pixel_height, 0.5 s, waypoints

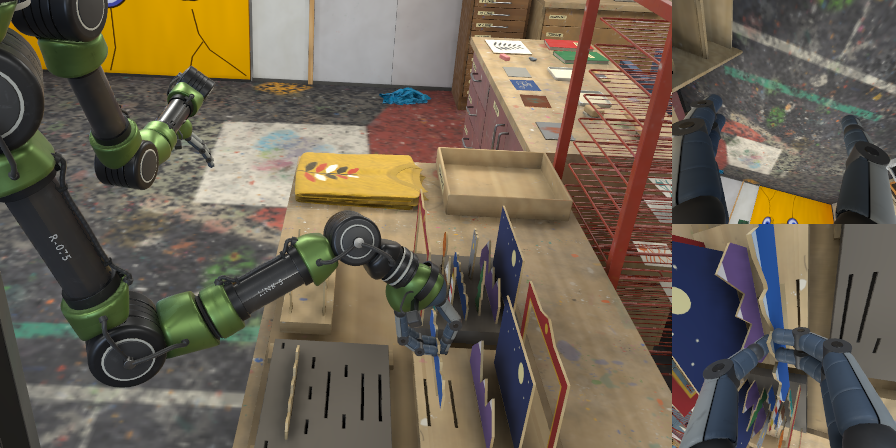R 176 694 867, 30 95 -1, -95 30 4, 0, tips 0 -18 146, 12 -3 137, -12 -3 137. L -375 755 1666, 6 97 24, -97 11 -20, 126, tips 0 75 145, 12 -74 147, -12 -74 147. Camera 845, 2 48 88, 100 -4 0

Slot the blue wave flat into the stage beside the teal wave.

R349359116500500500500t500516493i500491494m500491494 L181163089500500500500
